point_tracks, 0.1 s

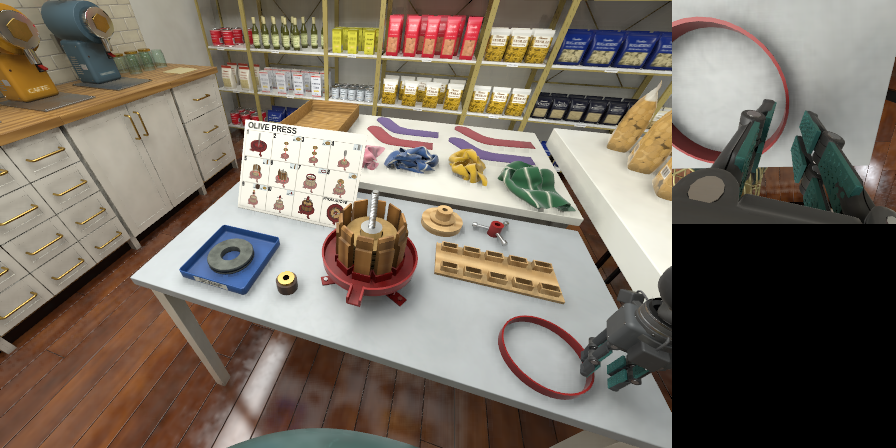R 500 269 518, 0 77 64, 81 37 -45, 30. Head 11 40. Camera 1353, 0 -77 -64
0: (647.7, 333.2, 0.442)
1: (585.6, 358.5, 0.529)
2: (618.7, 374.6, 0.507)
head: (0.186, 0.698)

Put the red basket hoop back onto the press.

0: (644.6, 336.3, 0.446)
1: (583.5, 360.9, 0.533)
2: (616.3, 377.0, 0.511)
head: (0.189, 0.696)
